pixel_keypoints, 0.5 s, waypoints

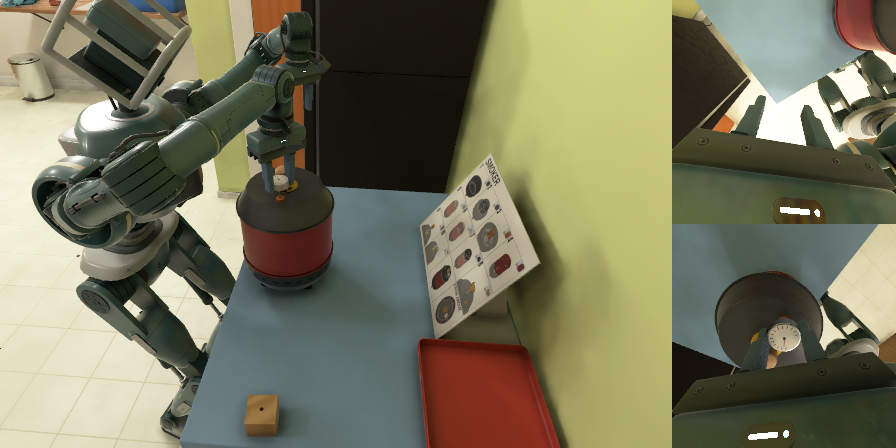R -119 -88 884, -3 79 62, -74 40 -54, 40. L -100 -318 1144, -4 77 64, -77 38 -51, 50. Base. Camera 803, 2 -78 -62

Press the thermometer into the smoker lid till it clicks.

R441371514453442509434454516 L462259501452330500473321500 B500500500
